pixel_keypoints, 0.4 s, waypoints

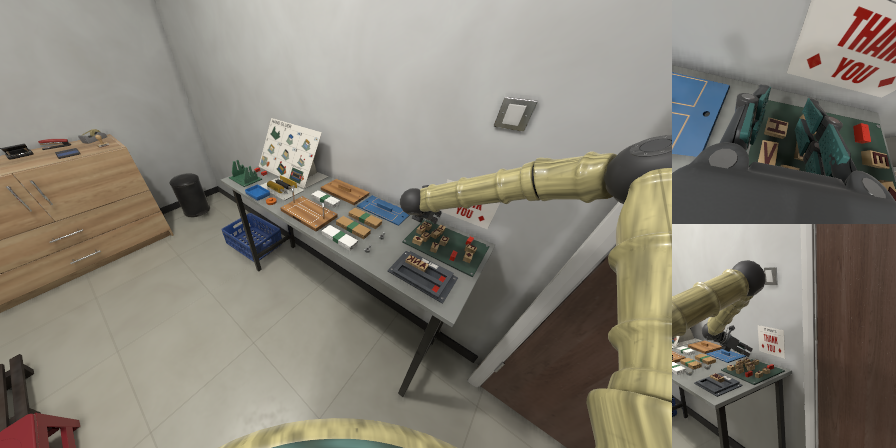R 381 -39 975, 55 15 82, 71 44 -56, 45. Base. Camera 640, 0 -79 -61

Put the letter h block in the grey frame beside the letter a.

R584476509585480507600490508 B500500500
